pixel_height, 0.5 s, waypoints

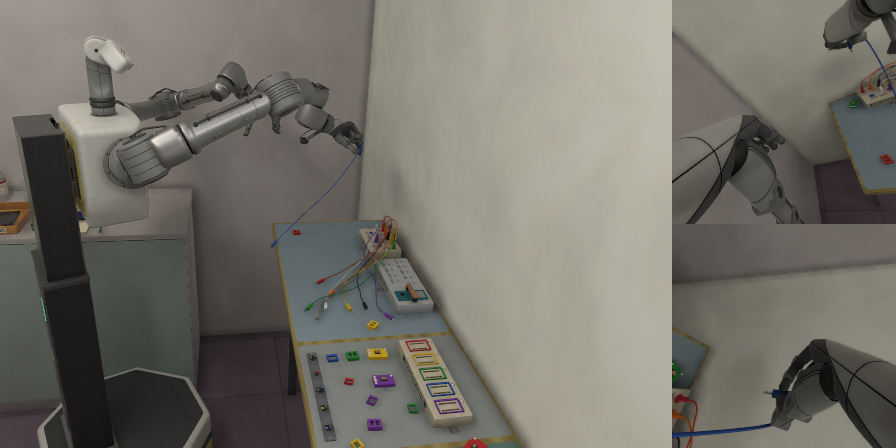R 117 576 1834, 75 62 -22, 35 -9 93, 0, tips 18 40 122, 21 60 124, 7 49 67, -11 47 60. L -240 567 1974, 0 100 0, -84 0 -54, 104, tips 9 10 133, 25 -112 135, 7 -113 135, -11 -113 131. Base. Camera 901, 2 42 91, 100 -5 0

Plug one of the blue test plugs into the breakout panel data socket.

R359148332500500500500t501511496i501489494m500500500r500500500 L261131334500500500500 B500500500
